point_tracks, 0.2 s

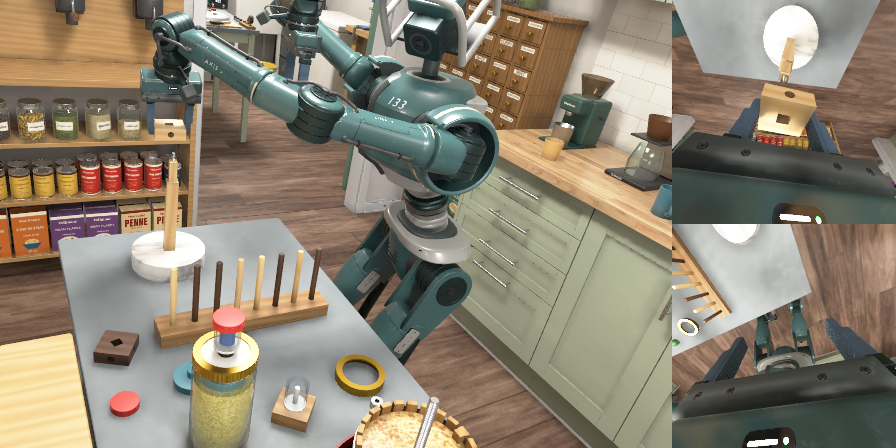R -94 -318 1242, -16 87 46, -29 -49 82, 110. L -343 -198 1123, -24 72 65, -92 5 -39, 59. Base. Camera 1518, 16 -87 -46
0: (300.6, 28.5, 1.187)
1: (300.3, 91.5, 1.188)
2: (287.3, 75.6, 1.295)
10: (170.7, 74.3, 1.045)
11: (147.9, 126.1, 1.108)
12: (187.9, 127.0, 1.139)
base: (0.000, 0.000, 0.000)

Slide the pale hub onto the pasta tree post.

0: (300.8, 28.4, 1.186)
1: (300.5, 91.4, 1.188)
2: (287.5, 75.6, 1.295)
10: (169.8, 81.1, 1.051)
11: (149.3, 132.1, 1.116)
12: (184.1, 132.9, 1.143)
